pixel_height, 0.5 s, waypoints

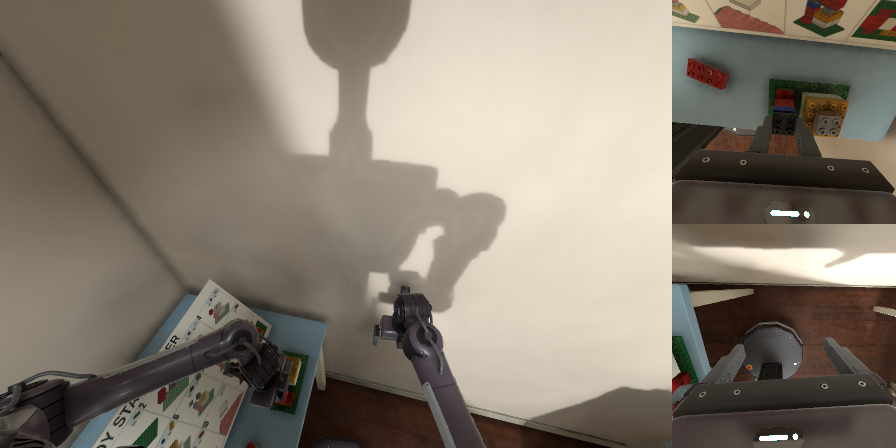R 177 724 267, 0 100 0, 99 0 -10, 110. L -161 767 163, 0 100 0, 19 0 98, 31. Base. Camera 871, 0 68 73, 100 0 0

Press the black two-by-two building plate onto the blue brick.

R395342148500500500500 L277390092500500500488 B500500500
